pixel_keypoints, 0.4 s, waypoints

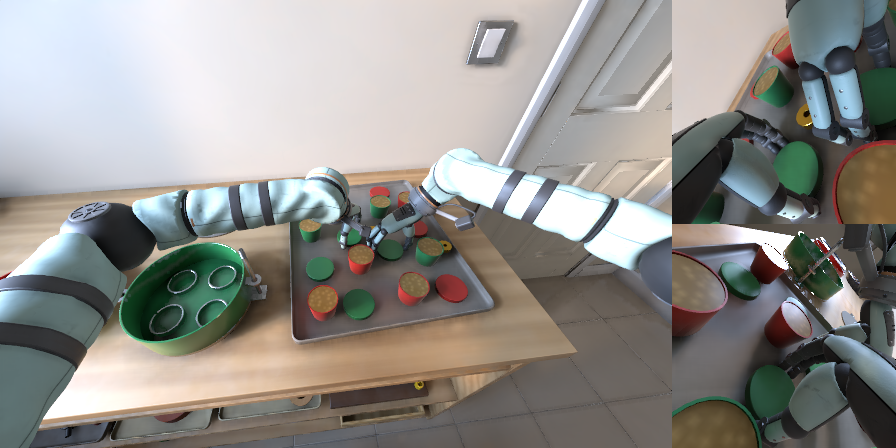R 123 54 525, 2 73 69, -99 8 -6, 60, tips 13 3 105, 18 76 106, 4 76 105. L 33 25 558, 2 73 68, -40 63 -66, 61, tips 13 -2 105, 18 -75 105, 4 -77 105. Base. Head 4 29. Camera 418, -2 -73 -69

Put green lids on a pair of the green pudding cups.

R561476506566534503540538507t500502500i500495500m500495500 L514456503507532507517502498t500500500i500502500m500505500 B500500500 E500501
